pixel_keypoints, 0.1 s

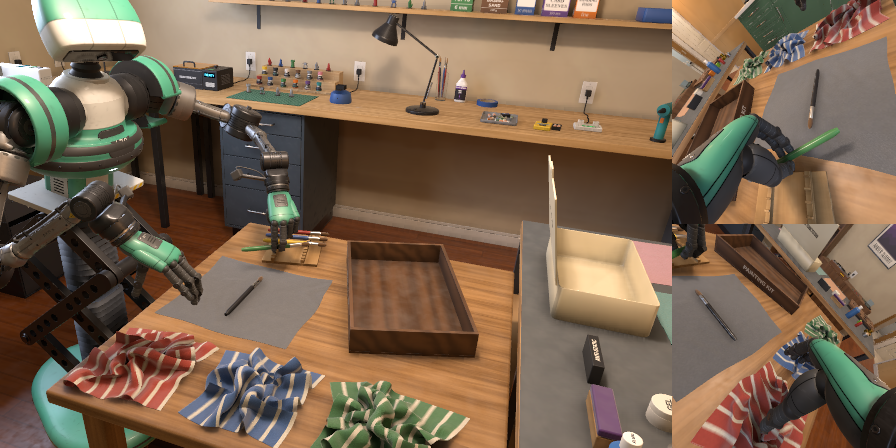R -329 132 1005, -4 90 43, 100 3 2, 96, tips 15 -12 123, 21 106 124, 4 106 125, -13 107 122, -28 104 102. L -155 56 1348, -5 91 42, -30 -41 86, 8, tips 15 -34 124, 23 -56 125, 6 -58 125, -10 -42 57, -22 -41 52. Base. Camera 1425, 4 -91 -42

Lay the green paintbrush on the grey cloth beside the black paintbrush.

R324517500 L434473485433534483435539488t501494498i499504499m500502499r500500500l501500500 B500500500
